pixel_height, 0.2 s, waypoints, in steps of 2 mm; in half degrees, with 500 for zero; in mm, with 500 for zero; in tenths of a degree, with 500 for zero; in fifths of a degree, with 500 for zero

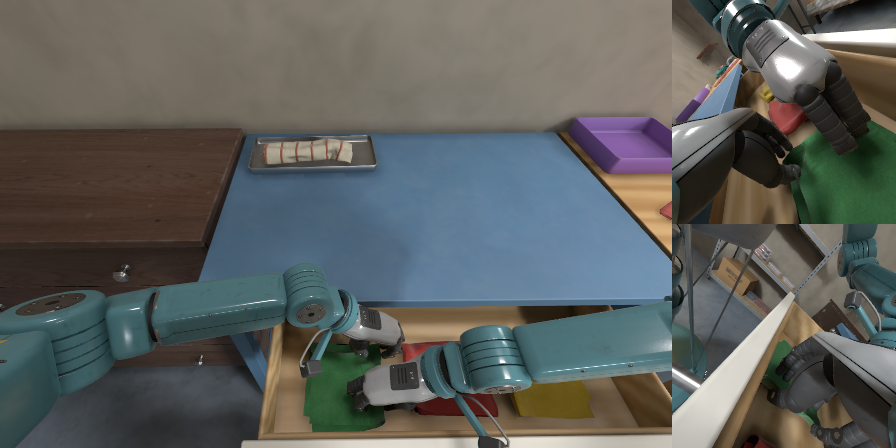R 66 581 136, -13 99 1, -99 -13 6, 23, tips 15 28 124, 21 66 125, 4 65 125. L 71 582 222, 4 100 1, -100 4 -7, 22, tips 15 -28 124, 21 -66 125, 4 -65 125. Base. Head 0 47. Camera 1271, 0 73 68, 100 0 0

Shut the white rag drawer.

R376403345500500500499t500501500i500501500m500500500 L375350345t500499500i500500500m500500500
